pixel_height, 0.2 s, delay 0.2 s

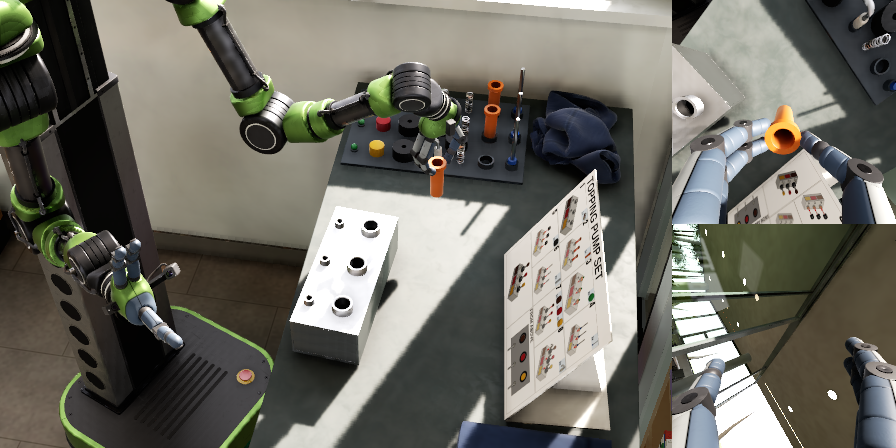R -293 1042 890, 43 -69 -57, -42 -72 56, 126, tips 0 -75 146, 12 74 147, -12 74 147. L 171 1347 1497, 1 100 0, 85 -1 52, 29, tips 0 24 144, 12 -22 146, -12 -22 146. Base. Camera 1551, -2 71 70, 100 3 0

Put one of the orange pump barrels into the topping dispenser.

R150294508500500500500t500500500i500500500m500500500 L407189221500528501485t500485495i500513496m500512496 B500500500
